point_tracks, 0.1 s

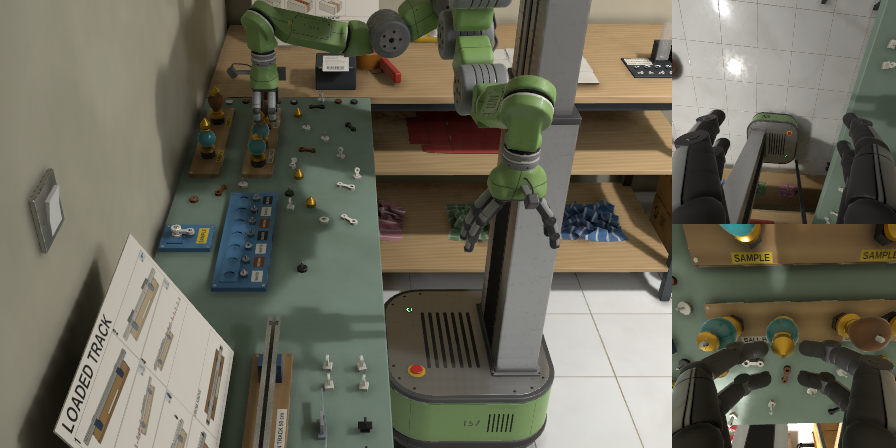R -174 -268 2054, 0 83 56, 0 -56 83, 29, tips 19 -22 131, 18 23 131, -18 22 130, -18 -22 130. L 300 23 1414, 0 83 56, -100 4 -5, 126, tips 18 74 147, 18 -74 147, -18 -74 147, -18 74 147. Base. Camera 1016, -1 -83 -56
0: (263.3, 72.2, 1.987)
1: (265.1, 121.1, 2.034)
2: (266.5, 112.2, 2.075)
3: (0.019, -0.022, 0.131)
4: (0.018, 0.023, 0.131)
5: (-0.018, 0.022, 0.130)
6: (-0.018, -0.022, 0.130)
10: (516.9, 176.6, 1.347)
11: (466.8, 238.1, 1.410)
12: (550.1, 234.7, 1.417)
13: (0.018, 0.074, 0.147)
14: (0.018, -0.074, 0.147)
15: (-0.018, -0.074, 0.147)
16: (-0.018, 0.074, 0.147)
base: (0.000, 0.000, 0.000)

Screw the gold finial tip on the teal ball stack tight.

0: (263.0, 72.2, 1.987)
1: (264.9, 121.1, 2.034)
2: (266.2, 112.2, 2.075)
3: (0.019, -0.023, 0.131)
5: (-0.018, 0.021, 0.130)
10: (516.7, 176.7, 1.347)
11: (466.7, 238.2, 1.410)
12: (550.0, 234.8, 1.417)
